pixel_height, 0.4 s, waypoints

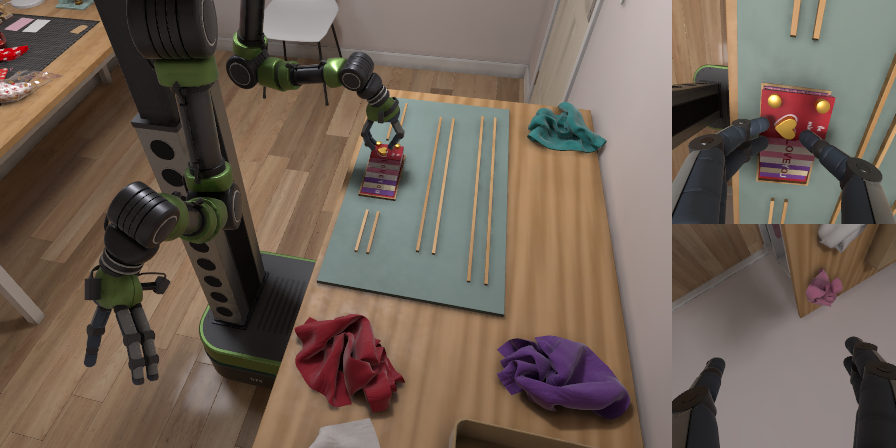R -357 680 340, -2 65 -76, 83 -41 -37, 126, tips 0 -75 146, 12 74 147, -12 74 147. L 97 897 1112, 0 100 0, 98 0 -22, 32, tips 0 25 145, 12 -24 147, -12 -24 146. Base. Camera 985, -3 74 67, 100 4 0

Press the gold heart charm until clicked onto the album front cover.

R115363305 L373142087500500500501t500500500i500500500m500499500 B500500500
